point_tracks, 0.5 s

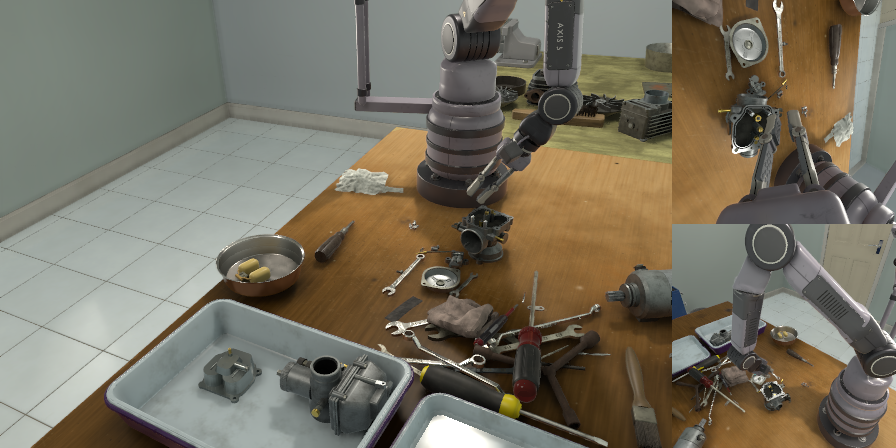R 253 -58 1044, -49 65 58, -81 -59 -3, 10. Camera 628, -5 -87 -50
0: (525.5, 139.7, 0.974)
1: (486.0, 194.8, 1.044)
2: (472.3, 184.7, 1.043)

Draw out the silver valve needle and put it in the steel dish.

0: (537.8, 152.3, 0.989)
1: (496.2, 205.2, 1.057)
2: (483.0, 195.1, 1.056)
